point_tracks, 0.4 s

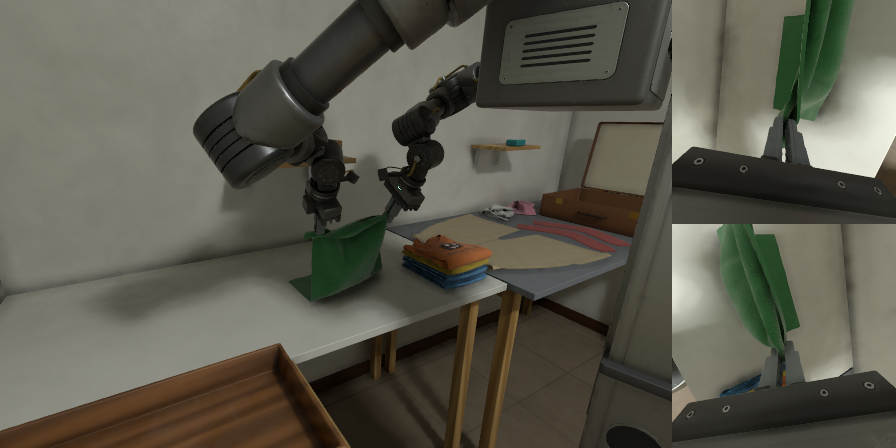R 146 -19 982, -36 71 60, -41 -70 58, 6. L -42 10 881, -11 67 73, 41 70 -58, 6. Base. Camera 1234, 0 -96 -29
0: (407.2, 182.8, 0.910)
1: (389.0, 219.4, 0.974)
2: (384.4, 213.0, 0.990)
10: (322.6, 192.1, 0.794)
11: (320.4, 230.7, 0.874)
12: (316.5, 223.4, 0.889)
base: (0.000, 0.000, 0.000)

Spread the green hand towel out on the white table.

0: (407.3, 184.6, 0.911)
1: (388.7, 220.7, 0.976)
2: (384.4, 214.6, 0.991)
10: (322.7, 193.9, 0.795)
11: (320.6, 232.5, 0.875)
12: (316.4, 224.8, 0.891)
